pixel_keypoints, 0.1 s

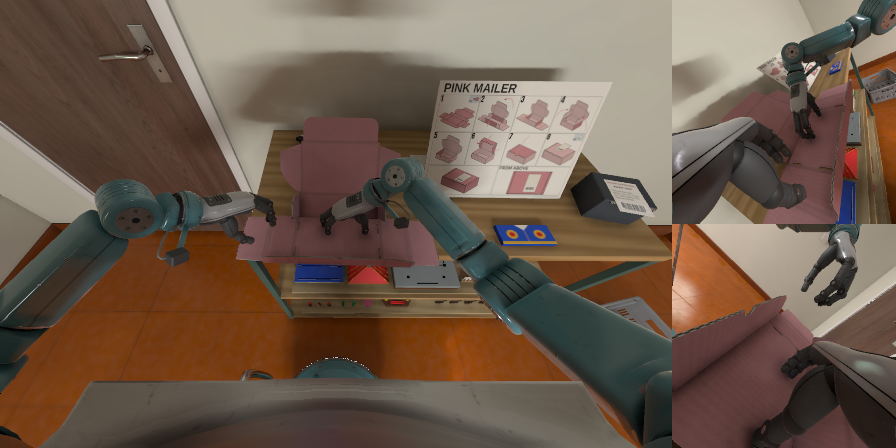R 27 16 621, -1 55 84, -100 -4 1, 83, tips 15 -4 125, 22 94 126, 5 95 125. L -168 12 510, 24 51 83, -69 69 -22, 43, tips 15 -18 124, 22 -76 126, 4 -76 125. Base. Head 0 56. Camera 1300, 0 -56 -83

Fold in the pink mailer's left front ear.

R511472520526513515494512516t500506500i499499500m500499501 L388467491410526500432502492t500501500i500500500m500500500 B500500500 E500500
